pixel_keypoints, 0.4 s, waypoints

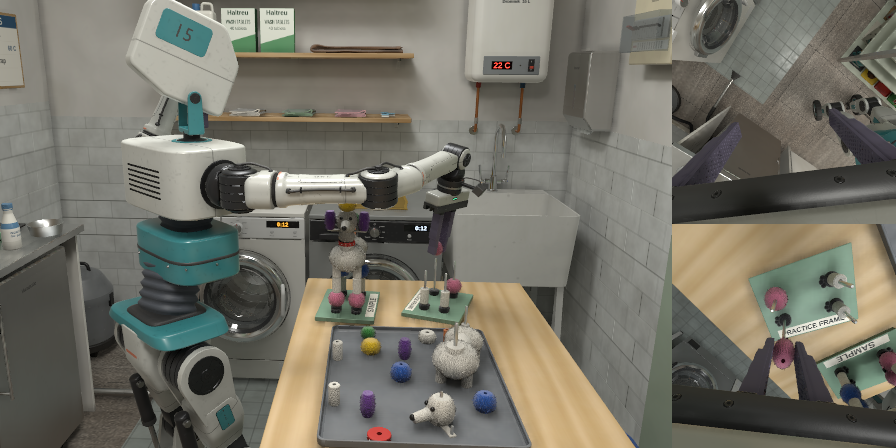R 275 66 1605, -12 92 37, -75 17 -64, 29. L -485 -345 2020, -1 97 26, 68 19 -71, 128. Base. Camera 621, 1 -97 -25

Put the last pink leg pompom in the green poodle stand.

R608482502604541501595545504 L356294500 B500500500
